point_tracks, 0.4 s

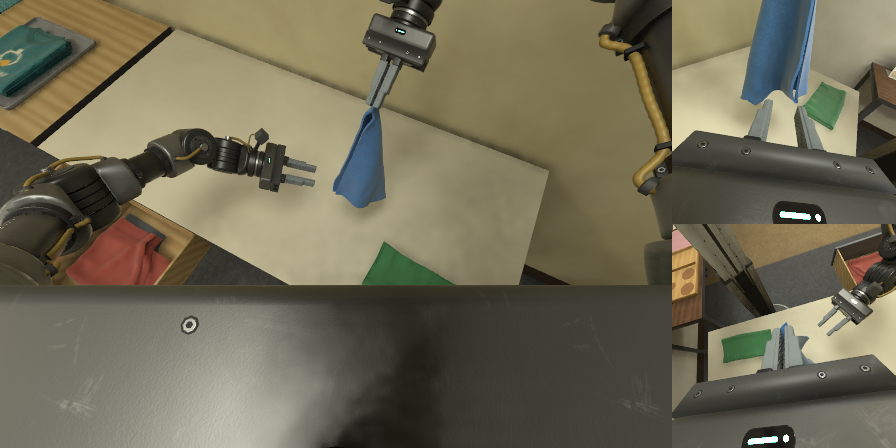R 71 -226 524, -38 85 35, -85 -47 22, 4. L -65 -124 736, 95 17 26, -6 91 -41, 32. Base. Head 0 66. Camera 996, 0 -41 -91
0: (405.1, 27.2, 0.482)
1: (380.1, 101.8, 0.522)
2: (368.2, 96.7, 0.527)
10: (261.9, 163.9, 0.705)
11: (308.6, 183.2, 0.725)
12: (310.5, 166.2, 0.746)
base: (0.000, 0.000, 0.000)
head: (0.000, 1.151)

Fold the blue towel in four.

0: (405.0, 27.1, 0.482)
1: (380.7, 102.0, 0.521)
2: (367.5, 96.4, 0.527)
10: (264.4, 164.5, 0.704)
11: (311.1, 183.7, 0.725)
12: (312.8, 166.7, 0.746)
head: (0.001, 1.150)
